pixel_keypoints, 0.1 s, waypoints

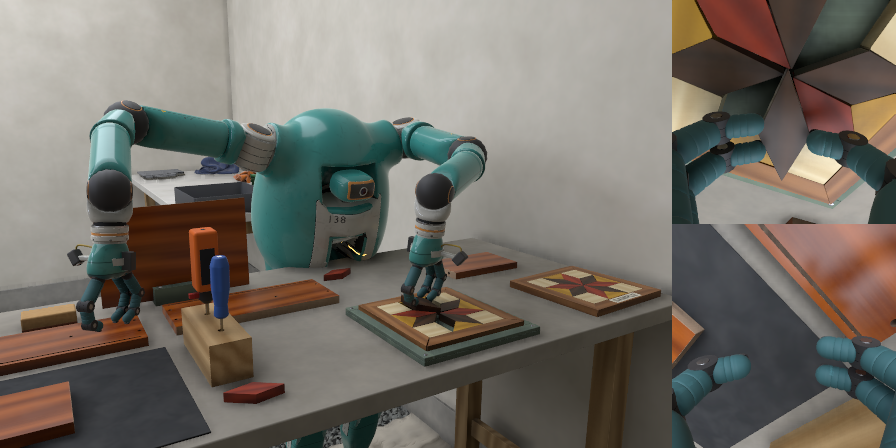R -389 177 944, -3 100 7, 24 -6 97, 46, tips 0 -33 130, 12 31 131, -12 31 131. L 172 161 1125, -8 96 28, -62 17 -77, 29, tips 0 25 130, 12 -22 131, -12 -21 131. Base. Camera 432, -1 -98 -21

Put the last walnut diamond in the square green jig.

R275550500261661497288646502t500500500i500500500m500501500 L589537503577622508585615498t500488494i500511495m500510495 B500500500
